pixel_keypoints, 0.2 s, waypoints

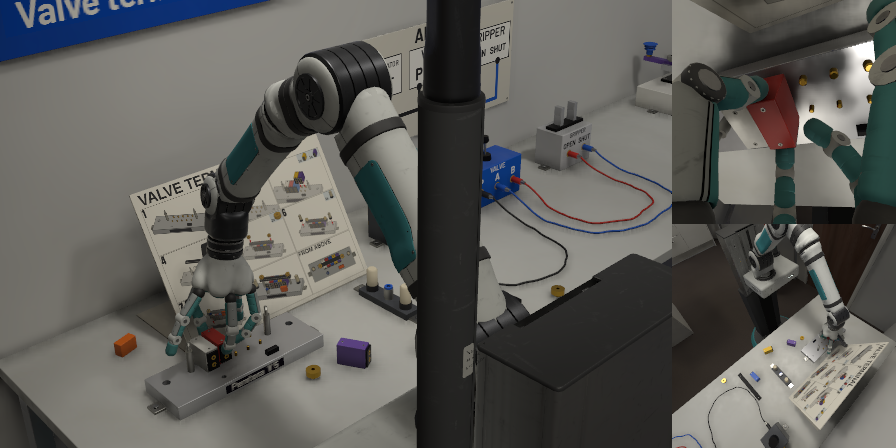R -195 189 1576, -9 94 33, 85 25 -47, 47, tips 0 -33 146, 89 -29 145, 15 20 143, -20 29 147, -89 -29 145. Base. Camera 935, -3 -89 -45

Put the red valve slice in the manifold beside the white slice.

R388571501373661499397675503t500508497i500500500m501500501r505487495l499500500 B500500500
